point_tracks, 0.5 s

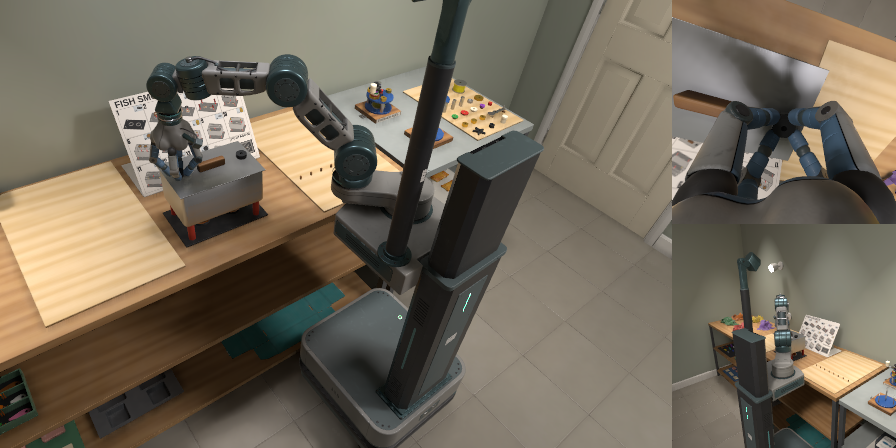R -427 -145 1351, -9 72 68, -99 3 -17, 24, tips 0 -21 157, 21 0 156, 0 22 156, -22 0 157. Base. Camera 1063, 9 -73 -68
0: (171.5, 132.0, 1.269)
1: (185.6, 169.5, 1.355)
2: (168.9, 169.7, 1.348)
3: (0.000, -0.021, 0.157)
4: (0.021, 0.000, 0.156)
5: (0.000, 0.022, 0.156)
6: (-0.022, 0.000, 0.157)
base: (0.000, 0.000, 0.000)

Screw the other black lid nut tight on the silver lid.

0: (171.5, 131.5, 1.270)
1: (179.6, 172.0, 1.344)
2: (174.8, 166.4, 1.359)
3: (0.000, -0.007, 0.150)
4: (0.001, 0.001, 0.145)
5: (0.000, 0.002, 0.146)
6: (-0.001, 0.001, 0.146)
